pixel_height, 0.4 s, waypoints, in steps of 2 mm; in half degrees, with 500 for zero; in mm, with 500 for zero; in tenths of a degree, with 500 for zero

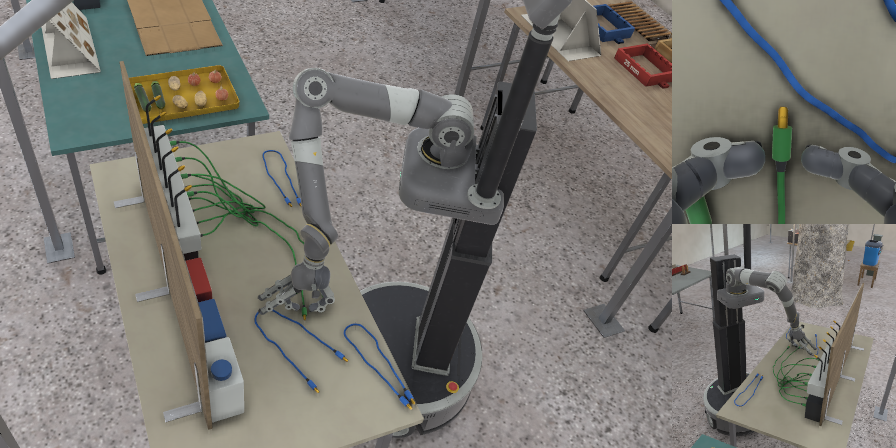R 53 1643 1169, -9 97 -23, -99 -11 -8, 26, tips 0 -26 158, 30 125 157, 0 23 160, -30 125 156. Base. Camera 2454, 7 73 68, 100 -9 0

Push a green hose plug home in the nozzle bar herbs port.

R303310401500500500493t500505500m500495500r500500499 B500500500
